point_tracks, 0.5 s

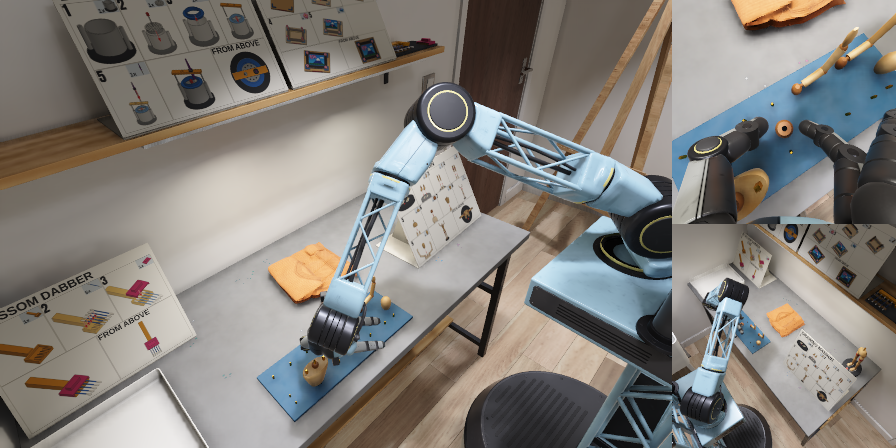R -14 306 1008, -3 37 93, 99 -13 9, 41, tips 0 -34 176, 30 125 157, 0 31 178, -30 125 157. Base. Camera 880, -6 -82 -57
0: (330.8, 335.4, 0.896)
1: (318.2, 341.9, 1.005)
2: (341.3, 338.2, 1.010)
3: (0.000, -0.034, 0.176)
4: (0.030, 0.125, 0.157)
5: (0.000, 0.031, 0.178)
6: (-0.030, 0.125, 0.157)
base: (0.000, 0.000, 0.000)

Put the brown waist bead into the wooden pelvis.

0: (331.8, 342.9, 0.911)
1: (319.2, 348.6, 1.020)
2: (341.9, 344.9, 1.025)
3: (0.000, -0.033, 0.176)
5: (0.000, 0.030, 0.178)
